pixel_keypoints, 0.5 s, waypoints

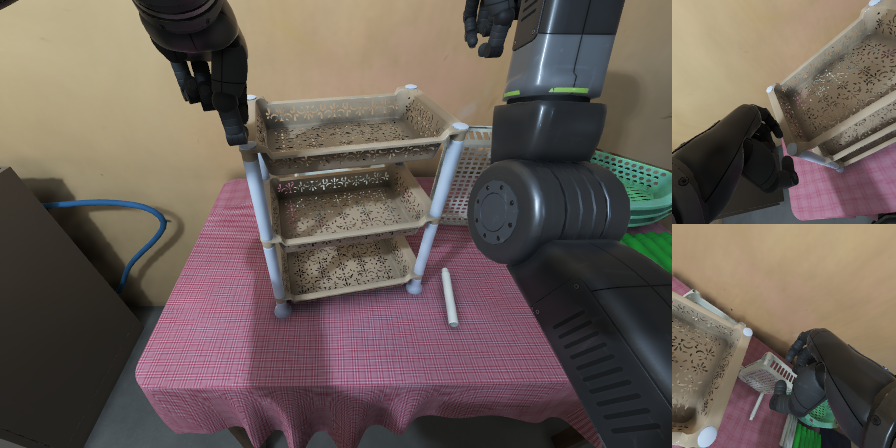R 201 -240 417, 10 71 70, 0 -70 71, 17, tips 17 24 106, 17 70 107, 6 43 74, -10 40 66, -21 39 60. L -107 -103 335, 0 75 66, 20 65 -73, 17, tips 17 -24 107, 17 -70 108, 6 -44 74, -10 -40 66, -21 -39 59. Base. Head 0 31. Camera 514, 0 -75 -66

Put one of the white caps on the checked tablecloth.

R591150737578287689574277681t500500500i500500500m500500501r500500500l499500500 L377172503t500500500i500500500m500500500r500500500l500500500 B500500500
